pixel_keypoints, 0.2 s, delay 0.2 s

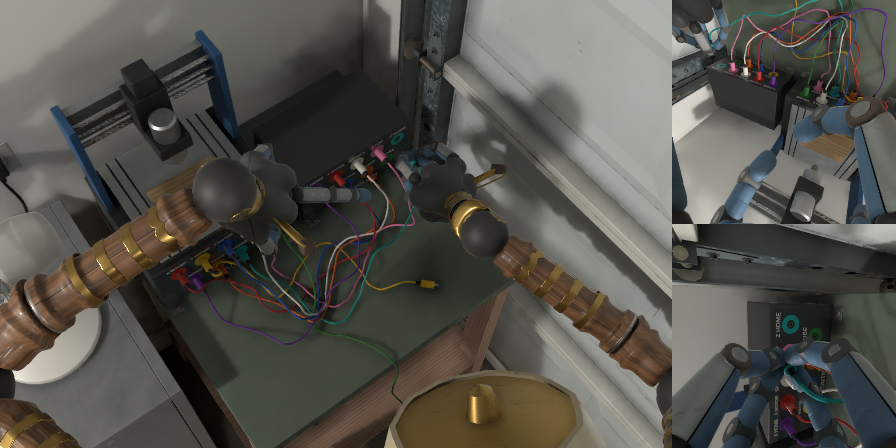R 156 -127 1604, -34 -51 79, -42 83 36, 8, tips 0 -9 177, 14 0 176, 0 18 178, -12 0 175. L -99 -37 1307, 15 2 99, 5 100 -3, 32, tips 0 26 163, 146 0 157, 0 -26 163, -145 0 159. Base. Camera 2301, -3 -50 -87

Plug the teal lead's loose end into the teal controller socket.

R609452546579393531576404532t500519487i478503486m499470480r521500485 L420458500438490500437438500t500501500i500500500m500500500r498500499 B500500500
